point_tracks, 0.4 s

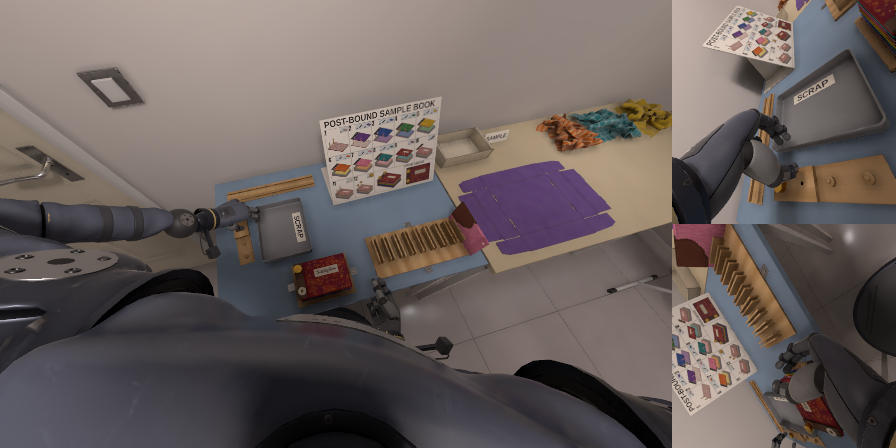R 110 161 603, -37 -84 40, 38 26 89, 16, tips 15 32 125, 24 62 125, 7 63 126, -9 40 66, -21 39 59. L -295 -2 754, -2 25 97, -79 58 -17, 36, tips 16 -21 124, 24 -72 125, 6 -72 125, -10 -40 66, -21 -39 60. Base. Head 13 63. Camera 736, 0 -45 -89
0: (397.2, 328.5, 0.555)
1: (374.3, 282.7, 0.587)
2: (377.2, 282.9, 0.619)
3: (0.015, 0.032, 0.125)
4: (0.024, 0.062, 0.125)
5: (0.007, 0.063, 0.126)
6: (-0.009, 0.040, 0.066)
7: (-0.021, 0.039, 0.059)
10: (232.4, 211.8, 0.638)
11: (240.2, 227.3, 0.749)
12: (254.4, 217.6, 0.759)
13: (0.016, -0.021, 0.124)
14: (0.024, -0.072, 0.125)
15: (0.006, -0.072, 0.125)
16: (-0.010, -0.040, 0.066)
17: (-0.021, -0.039, 0.060)
base: (0.000, 0.000, 0.000)
head: (0.234, 1.100)

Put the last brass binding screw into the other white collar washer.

0: (397.2, 328.5, 0.555)
1: (374.3, 282.6, 0.587)
2: (377.2, 282.9, 0.619)
5: (0.006, 0.063, 0.125)
10: (221.0, 196.7, 0.668)
11: (231.2, 220.9, 0.768)
12: (241.9, 208.5, 0.788)
13: (0.016, -0.022, 0.124)
